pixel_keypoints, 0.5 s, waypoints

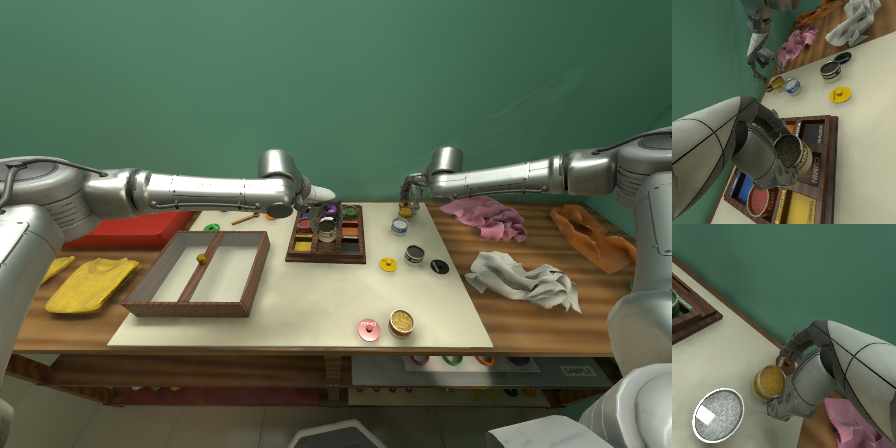R 262 -74 805, 0 75 67, -10 -66 74, 71, tips 11 7 134, 26 95 135, 7 95 135, -11 43 71. L -28 7 654, 0 74 67, -82 39 -43, 46, tips 13 -19 134, 26 -82 136, 6 -81 135, -11 -47 60. Base. Camera 567, 0 -74 -67

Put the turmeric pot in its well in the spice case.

R579423500577480494567456504t500500500i500500500m500500500r500500500 L486451508480507511496496502t500483497i499510499m501508498r500501500 B500500500
